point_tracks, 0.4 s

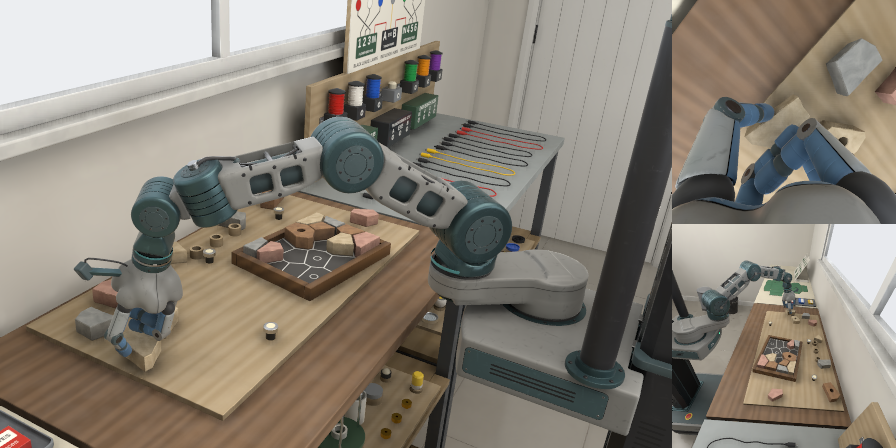R -327 189 1114, -26 82 51, 49 -34 80, 40, tips 0 -30 158, -23 0 97, 0 28 159, 15 0 130. Base. Camera 719, 6 -90 -42
0: (147.2, 280.5, 1.054)
1: (125.4, 345.4, 1.090)
2: (151.5, 328.3, 1.138)
3: (0.000, -0.030, 0.158)
4: (-0.023, 0.000, 0.097)
5: (0.000, 0.028, 0.159)
6: (0.015, 0.000, 0.130)
base: (0.000, 0.000, 0.000)

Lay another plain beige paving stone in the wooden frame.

0: (181.2, 241.6, 1.080)
1: (162.0, 306.3, 1.117)
2: (176.0, 293.6, 1.156)
3: (0.000, -0.022, 0.155)
4: (-0.023, 0.000, 0.099)
5: (0.000, 0.014, 0.152)
6: (0.017, 0.000, 0.127)
base: (0.000, 0.000, -0.001)
